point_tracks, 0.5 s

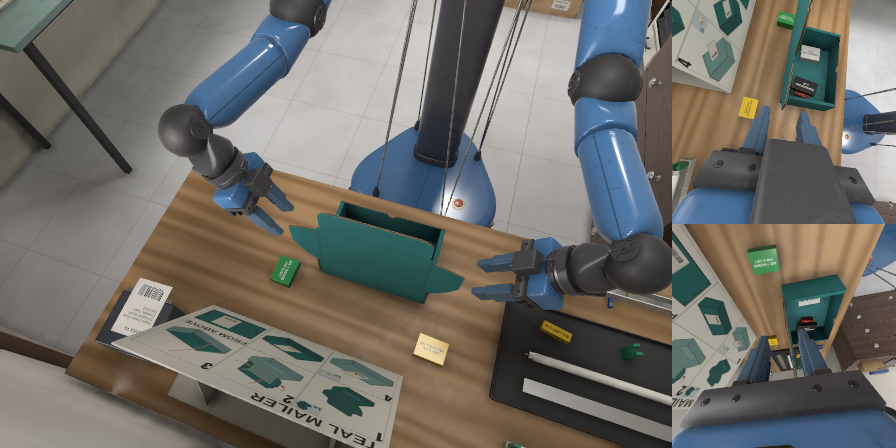R -102 -12 765, 52 55 66, 33 -84 44, 40. L 246 91 705, -56 19 80, 33 -84 43, 40. Base. Camera 1680, -5 -48 -88
0: (233.0, 174.5, 0.686)
1: (271.5, 230.4, 0.752)
2: (284.5, 202.6, 0.779)
10: (555.7, 271.3, 0.608)
11: (487.6, 262.5, 0.718)
12: (481.0, 295.1, 0.692)
base: (0.000, 0.000, 0.000)

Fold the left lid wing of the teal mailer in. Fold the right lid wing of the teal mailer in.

0: (239.5, 179.1, 0.699)
1: (277.1, 233.5, 0.765)
2: (289.7, 206.0, 0.791)
10: (544.7, 271.5, 0.621)
11: (479.4, 262.8, 0.730)
12: (472.6, 294.8, 0.705)
